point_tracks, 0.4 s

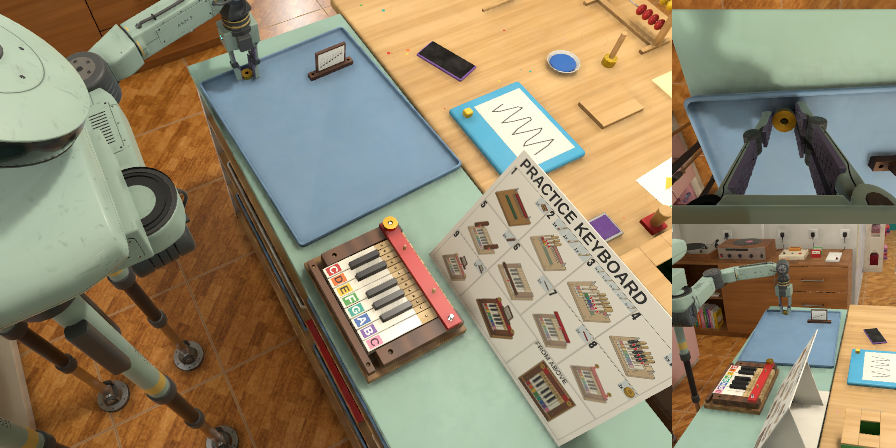R -226 -386 1371, 1 51 86, 89 -39 23, 28. Base. Camera 1012, 0 -51 -86
0: (237.5, 30.7, 1.268)
1: (236.2, 72.7, 1.366)
2: (253.9, 66.4, 1.377)
base: (0.000, 0.000, 0.000)

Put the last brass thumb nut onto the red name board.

0: (236.9, 27.3, 1.258)
1: (240.8, 68.0, 1.359)
2: (248.3, 65.3, 1.364)
